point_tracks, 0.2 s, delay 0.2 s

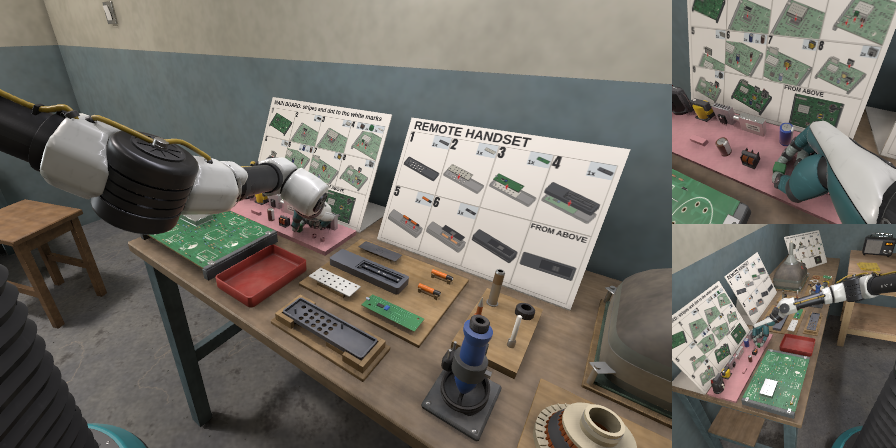R -91 3 906, -44 58 68, 59 -39 71, 2, tips 15 34 124, 16 58 125, 7 44 69, -10 40 61, -21 39 55. Base. Camera 465, 0 -88 -48
0: (318.1, 193.6, 0.824)
1: (295.7, 226.1, 0.899)
2: (301.5, 222.7, 0.914)
3: (0.015, 0.034, 0.124)
4: (0.016, 0.058, 0.125)
5: (0.007, 0.044, 0.069)
6: (-0.010, 0.040, 0.061)
7: (-0.021, 0.039, 0.055)
base: (0.000, 0.000, 0.000)

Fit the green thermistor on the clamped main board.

0: (318.2, 191.7, 0.822)
1: (295.9, 224.3, 0.897)
2: (301.2, 221.2, 0.911)
3: (0.017, 0.045, 0.121)
4: (0.018, 0.048, 0.122)
5: (0.007, 0.044, 0.064)
6: (-0.010, 0.041, 0.057)
7: (-0.021, 0.040, 0.053)
